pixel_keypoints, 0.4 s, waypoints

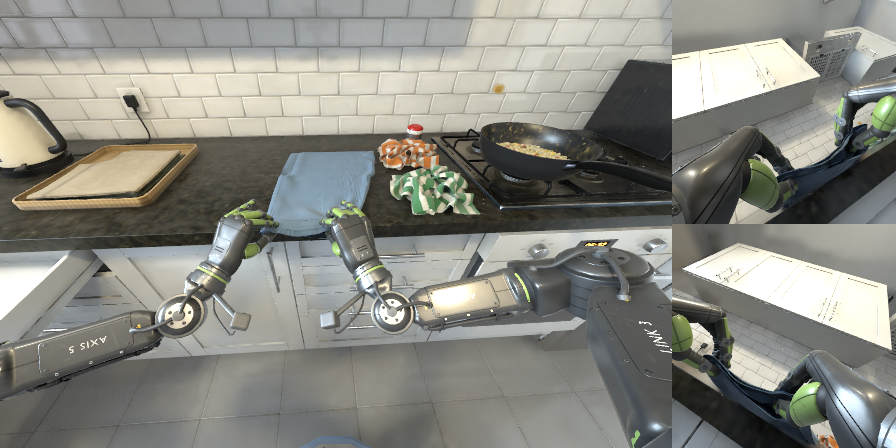R -22 0 515, -45 -29 84, -13 -92 -38, 0, tips 14 36 125, 20 51 126, 4 52 126, -13 48 122, -28 86 110. L -137 1 511, 45 -29 85, -12 92 38, 1, tips 17 -30 123, 21 -46 124, 7 -46 125, -12 -43 120, -28 -88 110. Base. Head 0 40. Camera 1282, 0 -76 -64

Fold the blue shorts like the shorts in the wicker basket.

R520493405489486429488476437t506537482i499479490m501488493r500500500l500501500 L378493403430487428432476437t503470488i498517490m497508495r500500500l500500499 B500500500
